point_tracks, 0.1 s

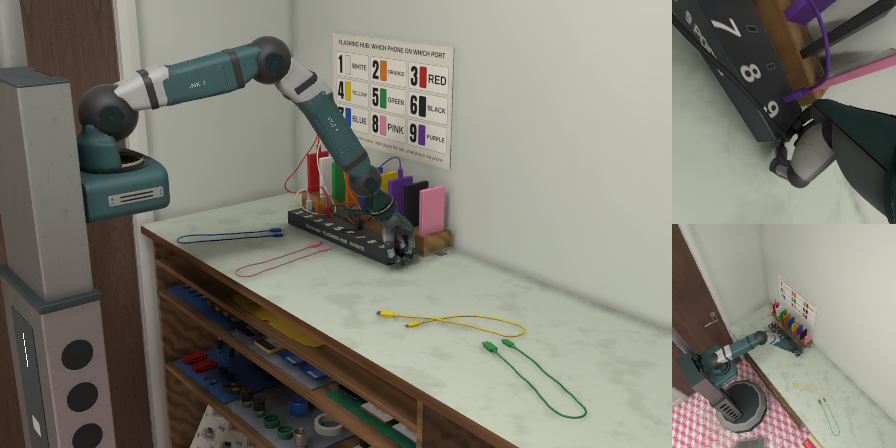R 160 96 1983, 13 99 2, 69 -10 72, 3, tips 18 34 105, 18 59 107, 7 44 66. Base. Camera 732, -1 -95 -32
0: (395.6, 213.4, 1.981)
1: (399.0, 264.0, 1.974)
2: (405.0, 262.7, 1.991)
3: (0.018, 0.034, 0.105)
4: (0.018, 0.059, 0.107)
5: (0.007, 0.044, 0.066)
base: (0.000, 0.000, 0.000)

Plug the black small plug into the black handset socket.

0: (395.9, 214.5, 1.979)
1: (399.7, 265.0, 1.973)
2: (404.9, 263.9, 1.988)
3: (0.018, 0.035, 0.105)
4: (0.019, 0.056, 0.106)
5: (0.007, 0.044, 0.064)
